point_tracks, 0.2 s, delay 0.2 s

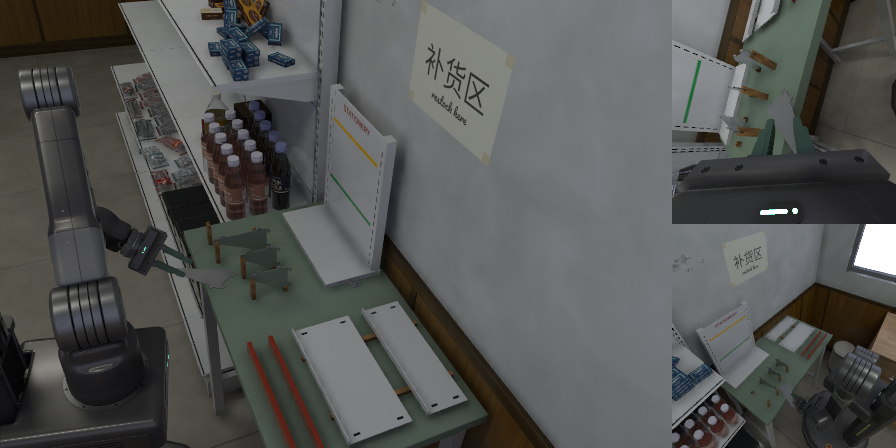R -380 107 1485, 82 45 36, -47 88 -3, 26. Base. Camera 1884, 6 -79 -62
0: (137.6, 244.7, 1.441)
1: (187.0, 257.8, 1.485)
2: (178.2, 273.9, 1.484)
base: (0.000, 0.000, 0.000)

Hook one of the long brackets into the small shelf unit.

0: (123.3, 265.4, 1.458)
1: (174.9, 261.7, 1.491)
2: (172.2, 277.4, 1.508)
